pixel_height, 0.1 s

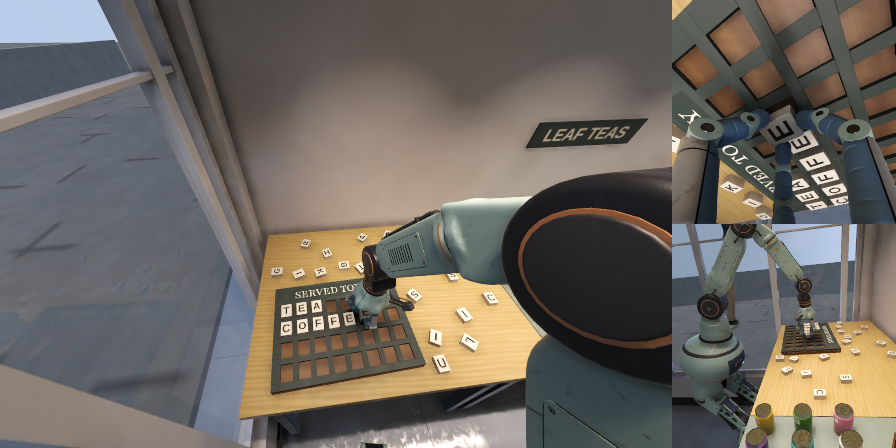R 83 612 309, -6 100 6, -78 -1 -63, 31, tips 0 -25 146, 19 11 146, -21 11 145. Base. Camera 671, 0 66 75, 100 0 0

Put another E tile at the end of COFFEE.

R364314047500498498486t500508497i494495497m508494496 B500500500
